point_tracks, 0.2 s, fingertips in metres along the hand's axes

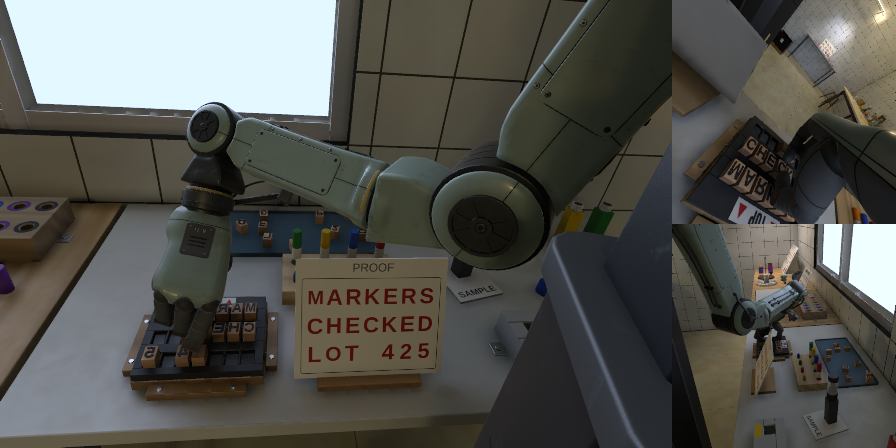R -187 144 549, -28 80 53, 4 56 -83, 7, tips 22 38 128, 24 73 130, 8 54 75, -13 52 68. Base. Camera 470, 8 -84 -54
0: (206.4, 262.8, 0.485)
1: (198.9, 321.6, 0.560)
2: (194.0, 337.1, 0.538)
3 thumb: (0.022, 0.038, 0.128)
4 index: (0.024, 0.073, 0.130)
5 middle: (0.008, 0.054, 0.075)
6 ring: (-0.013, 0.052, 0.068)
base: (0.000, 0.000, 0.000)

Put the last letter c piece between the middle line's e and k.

0: (206.5, 263.0, 0.485)
1: (198.2, 323.6, 0.557)
2: (194.6, 335.1, 0.541)
3 thumb: (0.023, 0.044, 0.126)
4 index: (0.025, 0.068, 0.128)
6 ring: (-0.013, 0.051, 0.068)
